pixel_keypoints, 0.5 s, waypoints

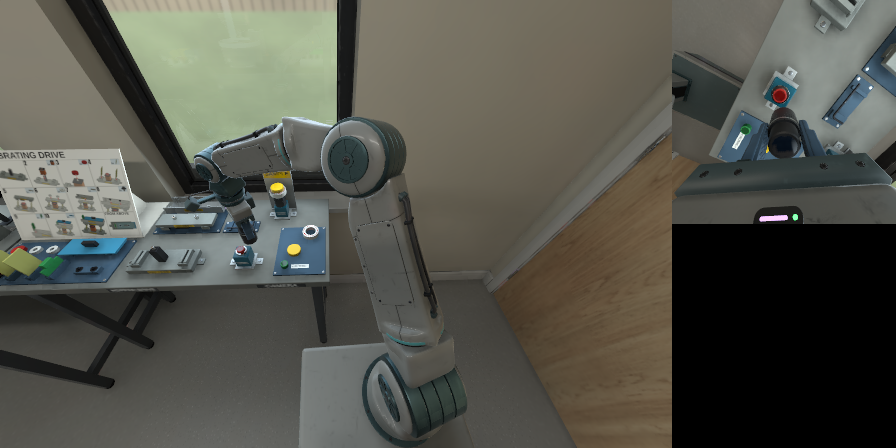R -263 17 657, -1 68 74, -62 -58 52, 42. Base. Camera 1420, 0 -69 -73

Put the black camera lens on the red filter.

R391465488409519494402503485 B500500500
